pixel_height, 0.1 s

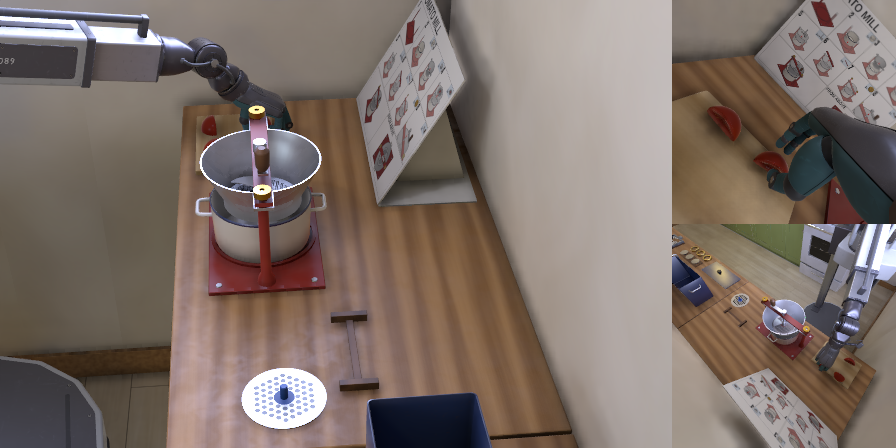R -143 1098 1846, 1 100 0, 97 -1 25, 31, tips 16 24 122, 24 71 123, 7 70 123, -9 31 79, -18 32 71. Base. Camera 1142, 0 58 81, 100 0 0

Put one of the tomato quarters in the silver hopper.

R266141034500500500490t499505500i500495500m500493500r500500499l500501501 B500500500
